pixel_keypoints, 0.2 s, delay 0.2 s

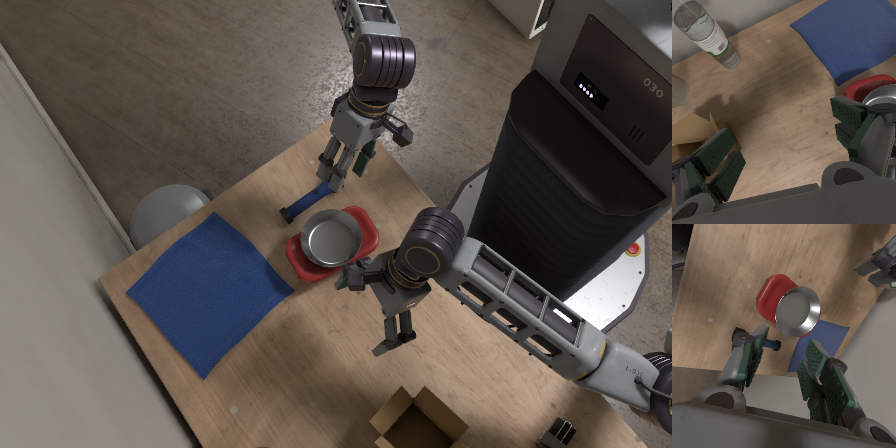R 11 -94 1137, -25 61 76, -65 48 -60, 51. L 49 149 1089, -36 54 77, -48 -81 34, 112. Camera 1234, -7 -35 -93

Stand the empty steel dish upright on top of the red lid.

done
